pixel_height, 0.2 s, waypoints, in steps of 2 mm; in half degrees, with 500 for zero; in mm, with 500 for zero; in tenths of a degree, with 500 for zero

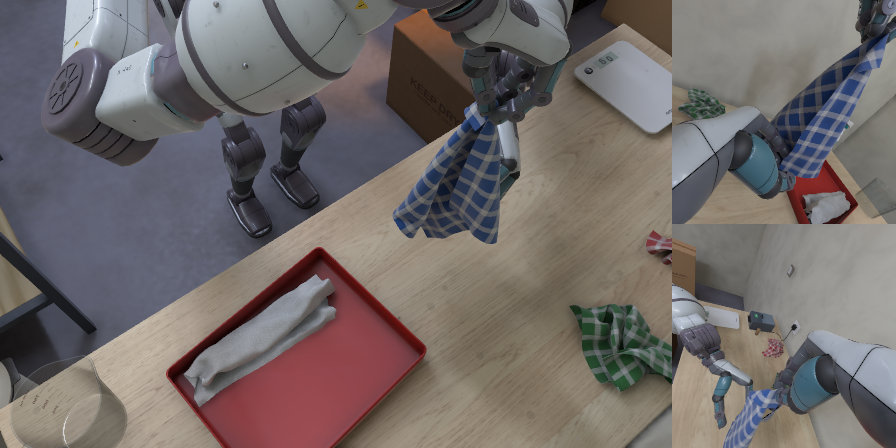R 188 519 466, 0 100 0, 100 0 1, 0, tips 20 48 153, 31 64 155, 6 58 153. L 170 758 499, -77 40 -49, -53 0 85, 24, tips 22 -36 153, 30 -80 154, 6 -80 154. Base. Camera 1790, 0 87 50, 100 0 0

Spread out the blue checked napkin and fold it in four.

R496101635t505534485i497475488m501492495 L445189516500500500499t500500500i500500500m500500500 B500500500
